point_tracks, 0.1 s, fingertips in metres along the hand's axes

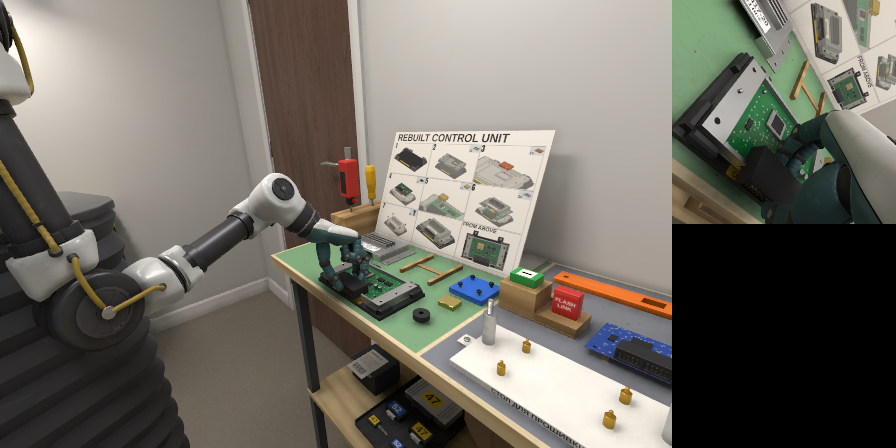R 26 113 658, 30 95 0, 83 -26 50, 30, tips 14 23 124, 24 68 125, 6 69 125, -10 43 56, -22 42 51. Base. Camera 356, -9 -94 -32
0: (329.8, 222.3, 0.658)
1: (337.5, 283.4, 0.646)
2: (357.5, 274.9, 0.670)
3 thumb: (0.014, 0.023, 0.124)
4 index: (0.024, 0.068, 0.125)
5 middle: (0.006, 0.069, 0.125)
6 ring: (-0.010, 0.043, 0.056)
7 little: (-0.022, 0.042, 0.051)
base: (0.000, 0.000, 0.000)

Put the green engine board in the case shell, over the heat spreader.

0: (329.7, 222.2, 0.659)
1: (340.4, 282.0, 0.649)
2: (354.4, 276.1, 0.667)
3 thumb: (0.017, 0.042, 0.119)
4 index: (0.023, 0.059, 0.123)
5 middle: (0.006, 0.060, 0.122)
6 ring: (-0.011, 0.043, 0.056)
